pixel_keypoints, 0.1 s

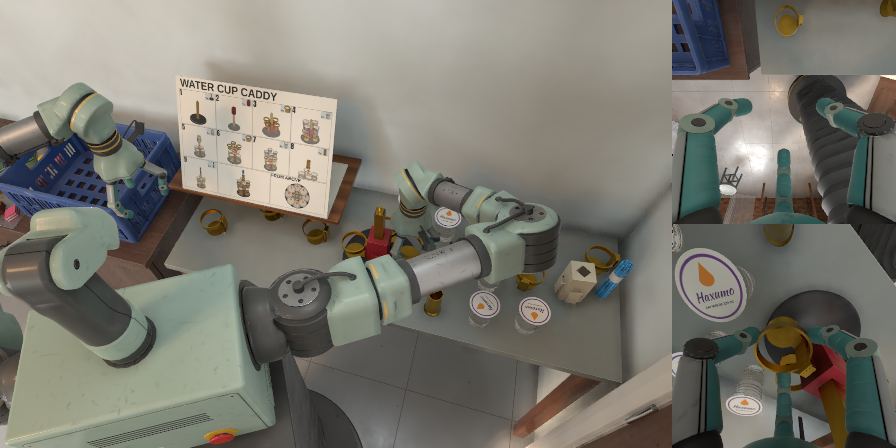R 180 51 1135, 7 57 82, -98 -10 15, 60, tips 0 -39 146, 33 19 146, -33 19 146. L -427 -64 998, 7 58 82, 97 -22 7, 82, tips 0 49 146, 42 -24 147, -42 -25 146. Base. Camera 1859, -7 -57 -82

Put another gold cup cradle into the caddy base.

R573487501583530502557526500t500511498i485492496m515492495 L280398500329448500280464500t500500500i501500500m500500500
